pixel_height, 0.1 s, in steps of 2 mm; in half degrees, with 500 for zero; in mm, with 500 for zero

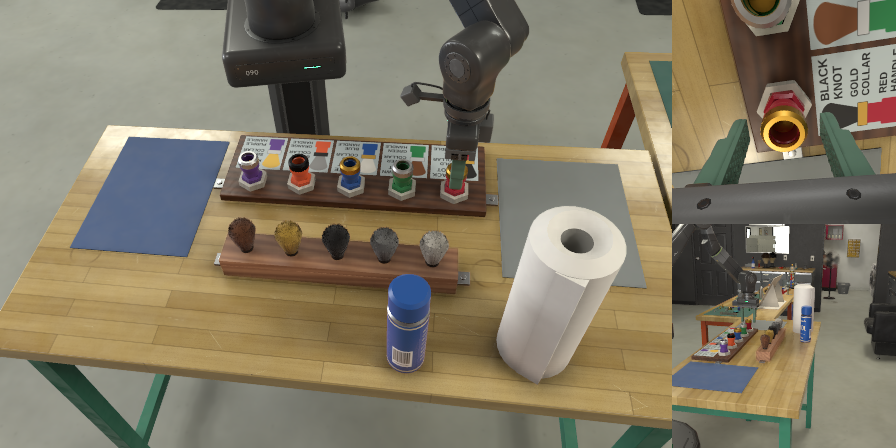R 164 717 705, 0 100 0, 20 0 98, 56. Camera 1566, -5 77 64, 100 6 0

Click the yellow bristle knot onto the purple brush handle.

R456167425500496500500
